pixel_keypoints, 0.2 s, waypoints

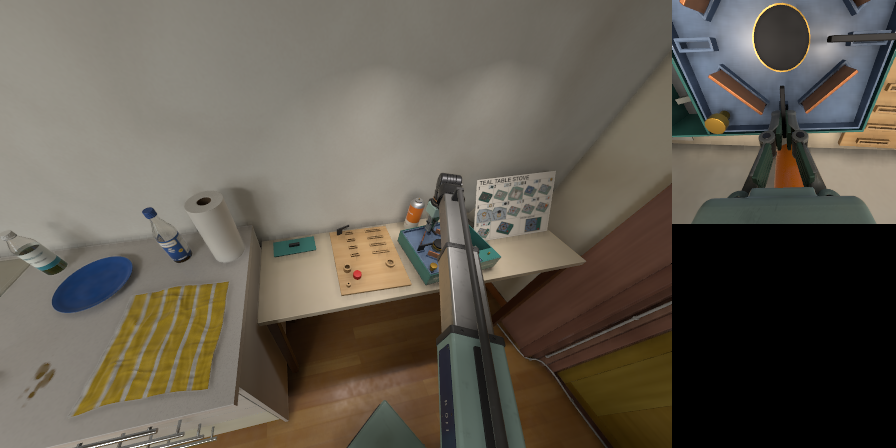R 408 14 974, 0 71 70, -96 19 -20, 4. Base. Camera 789, 0 -72 -70

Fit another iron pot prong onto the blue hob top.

R601472501595503502589505499 B499500500
